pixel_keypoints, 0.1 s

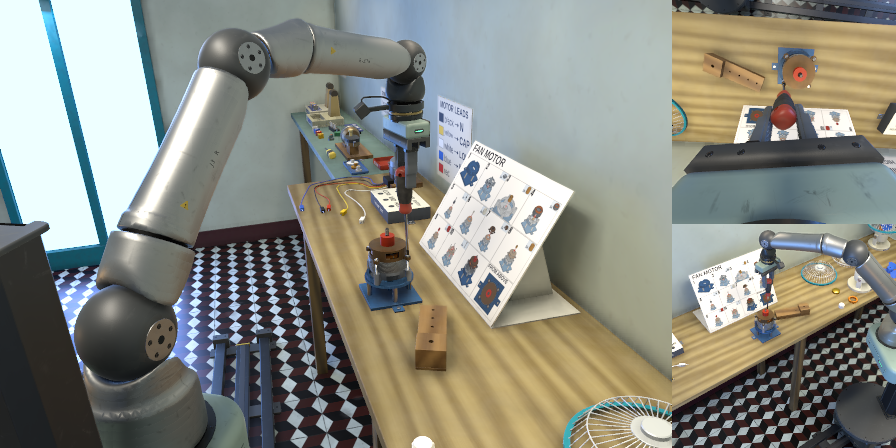R 138 -89 1083, 6 92 38, -32 -34 88, 31. Base. Camera 610, -7 -92 -38

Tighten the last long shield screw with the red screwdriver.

R567343503569438506567428500 B500500500
